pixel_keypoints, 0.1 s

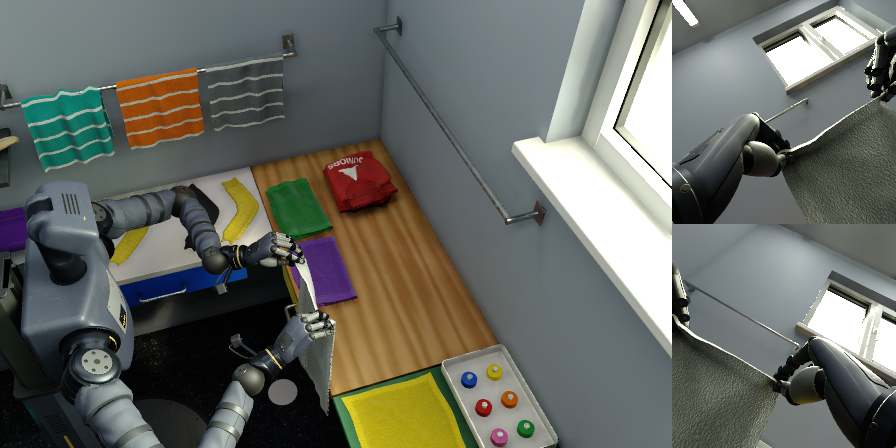R -31 226 1592, 74 -15 66, 29 -80 -52, 0, tips 16 36 125, 21 49 125, 9 51 126, -13 47 122, -28 49 109. L -96 94 1733, 93 27 25, -37 63 68, 0, tips 15 -41 125, 21 -53 126, 3 -49 126, -12 -47 122, -28 -49 109. Base. Camera 2397, -1 -69 -73

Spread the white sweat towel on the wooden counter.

R446661500t505542476i497477488m496488493r500500500l500501500 L418535500t505460477i498524488m502514492r500500500l500500500 B500500500
